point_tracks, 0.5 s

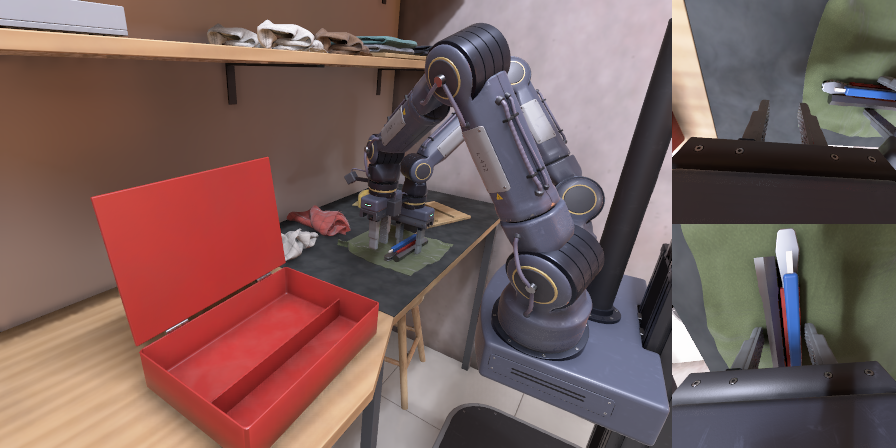R 204 62 1066, -2 93 37, -76 -26 60, 50. L 104 41 924, -3 93 38, 63 -28 72, 34. Base. Camera 471, 2 -93 -38
0: (411.6, 204.7, 1.021)
1: (418.6, 248.7, 1.045)
2: (396.9, 241.5, 1.087)
10: (381.3, 192.7, 0.878)
11: (383.8, 236.5, 0.943)
12: (371.5, 243.3, 0.904)
base: (0.000, 0.000, 0.000)

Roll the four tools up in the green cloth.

0: (414.0, 193.4, 1.010)
1: (420.4, 238.3, 1.034)
2: (398.8, 231.0, 1.076)
10: (381.4, 192.7, 0.878)
11: (383.8, 236.5, 0.943)
12: (371.6, 243.3, 0.904)
